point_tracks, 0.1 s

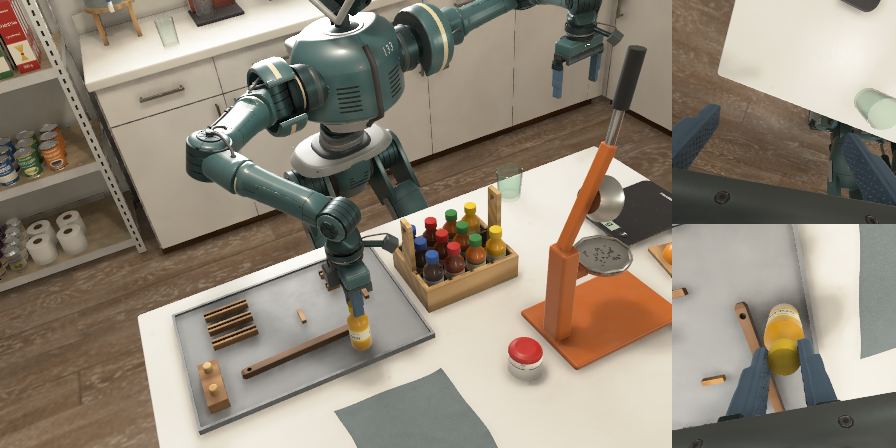R 36 155 1170, 15 78 61, 36 53 -77, 26. L 583 -341 1482, 15 78 61, -85 41 -32, 110. Base. Camera 1720, -15 -78 -61
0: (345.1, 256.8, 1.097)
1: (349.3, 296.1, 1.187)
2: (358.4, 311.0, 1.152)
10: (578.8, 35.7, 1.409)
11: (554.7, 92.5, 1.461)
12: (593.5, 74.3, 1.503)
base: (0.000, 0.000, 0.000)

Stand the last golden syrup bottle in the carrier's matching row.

0: (350.8, 236.7, 1.075)
1: (357.3, 282.4, 1.155)
2: (361.4, 288.8, 1.140)
10: (578.8, 35.6, 1.410)
11: (554.7, 92.5, 1.462)
12: (593.5, 74.3, 1.503)
